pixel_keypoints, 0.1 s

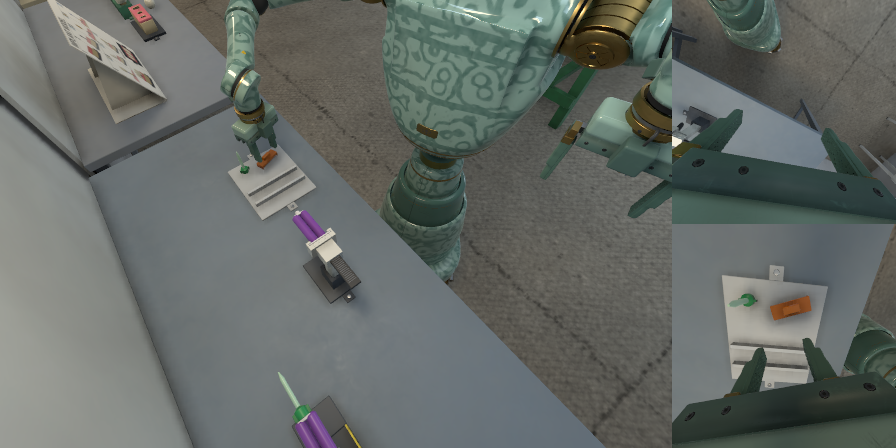R -194 -203 891, 7 51 86, 58 -72 38, 52. L 369 -52 467, 7 51 85, 79 50 -36, 110. Base. Camera 736, -7 -52 -85

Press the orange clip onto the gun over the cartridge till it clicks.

R414335540418397537435373536 L817348500803477500707416500 B500500500
